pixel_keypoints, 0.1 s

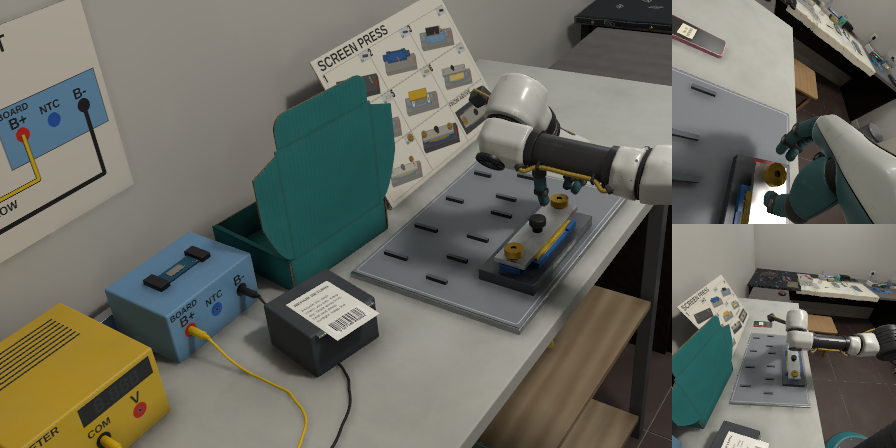R 359 -54 1309, 12 84 53, 83 -38 41, 44, tips 15 17 124, 24 77 126, 6 76 125, -9 40 65, -21 39 59. Base. Camera 771, -12 -84 -53

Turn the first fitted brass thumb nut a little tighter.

R722324487707437487732415488t499500500i500500500m500500500r499500501l500500500 B500500500
